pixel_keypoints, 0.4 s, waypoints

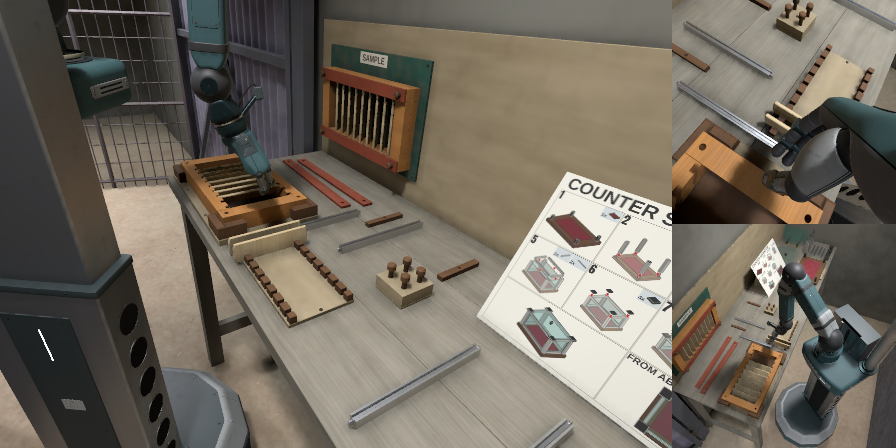R -171 -102 891, -2 42 91, 52 78 -35, 17, tips 16 31 124, 21 63 126, 4 63 125. Base. Camera 482, 3 -87 -49

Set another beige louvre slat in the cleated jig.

R424432420429474426440494417t500500500i500500500m500499500 B500500500
